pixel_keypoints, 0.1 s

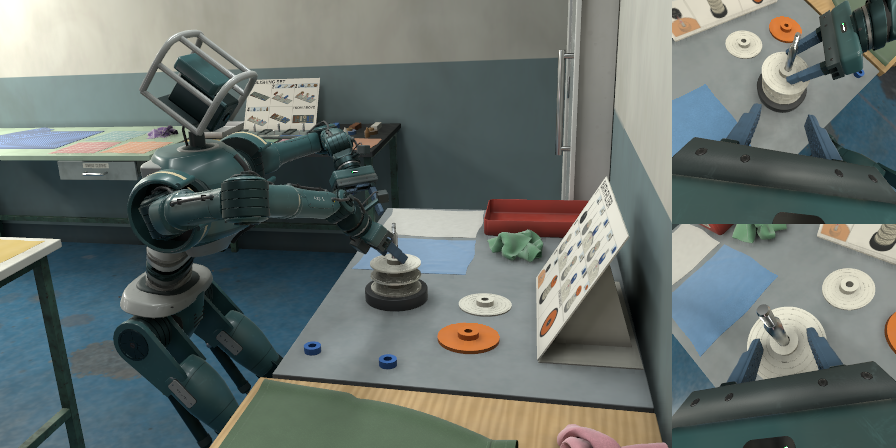R 132 70 1680, 63 52 58, 56 22 -80, 62. L 77 -30 1789, 33 85 -41, -91 18 -37, 62. Base. Camera 712, -6 -95 -31

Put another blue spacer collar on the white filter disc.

R518496492 L513422500 B500500500
